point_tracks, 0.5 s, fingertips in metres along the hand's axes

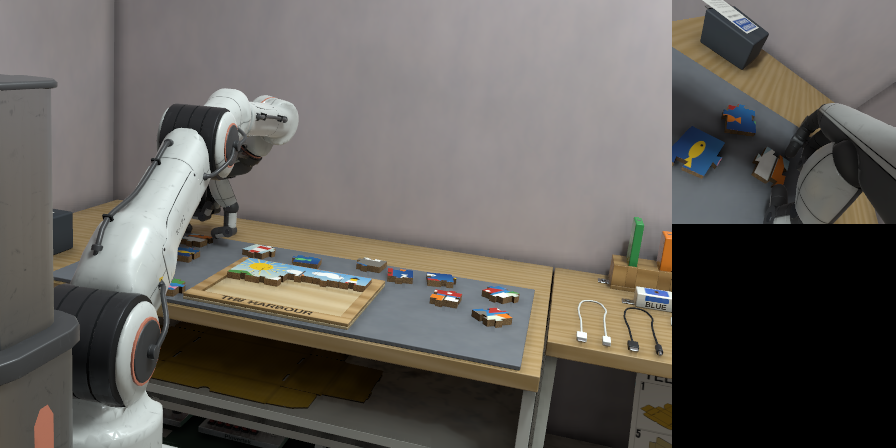R -278 25 1548, -9 96 25, -91 -18 36, 28, tips 23 33 155, 24 101 157, 9 62 106, -14 57 94, -31 55 85. Base. Camera 434, 8 -97 -24
0: (203.8, 178.6, 1.518)
1: (210.9, 237.4, 1.540)
2: (191.4, 233.2, 1.557)
3 thumb: (0.023, 0.033, 0.155)
4 index: (0.024, 0.101, 0.157)
5 middle: (0.009, 0.062, 0.106)
6 ring: (-0.014, 0.057, 0.094)
7 little: (-0.031, 0.055, 0.085)
base: (0.000, 0.000, 0.000)

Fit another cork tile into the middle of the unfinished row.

0: (203.5, 180.6, 1.519)
1: (206.5, 238.4, 1.544)
2: (195.1, 235.9, 1.554)
3 thumb: (0.024, 0.041, 0.152)
4 index: (0.024, 0.092, 0.154)
5 middle: (0.009, 0.062, 0.104)
6 ring: (-0.014, 0.057, 0.092)
7 little: (-0.030, 0.056, 0.083)
